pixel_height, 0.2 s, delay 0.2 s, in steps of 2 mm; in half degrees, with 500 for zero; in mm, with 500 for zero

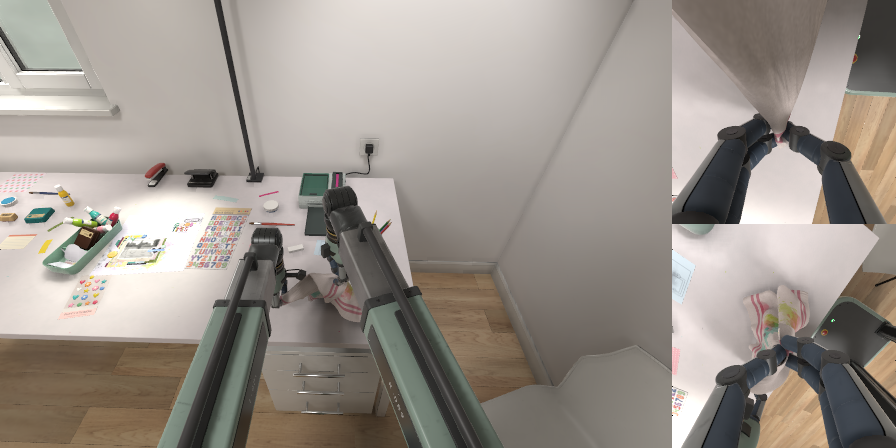R 7 651 516, 0 100 0, 51 0 -86, 0, tips 0 -6 146, 12 5 147, -12 5 148. L -161 771 521, 0 100 0, -3 0 -100, 0, tips 0 3 145, 12 -4 146, -12 -3 147. Camera 1574, 0 67 74, 100 0 0

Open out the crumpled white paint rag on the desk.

R340271471500500500500t500513494i500490495m500489495 L278300401500500500501t500468477i500527484m500527483
